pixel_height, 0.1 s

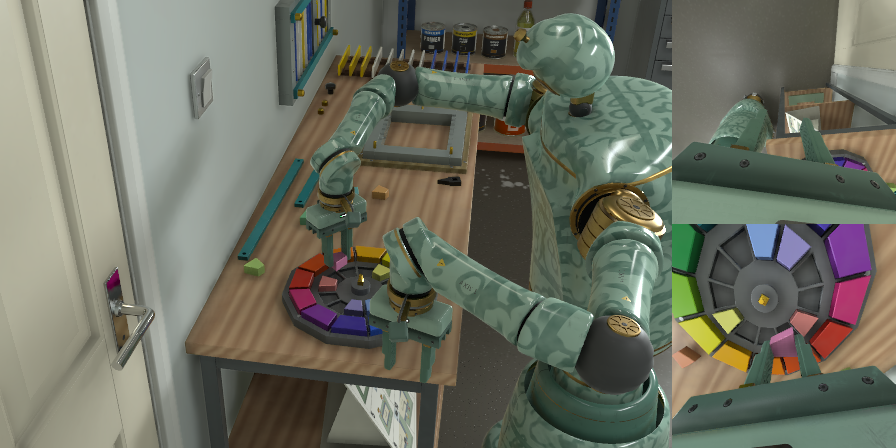R -2 902 1330, 1 100 0, -82 1 -57, 30. L 103 826 925, 0 100 0, -87 0 49, 48. Base. Camera 973, 0 53 85, 100 1 0

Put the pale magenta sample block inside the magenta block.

R331270064500517501488 L407365146 B500500500
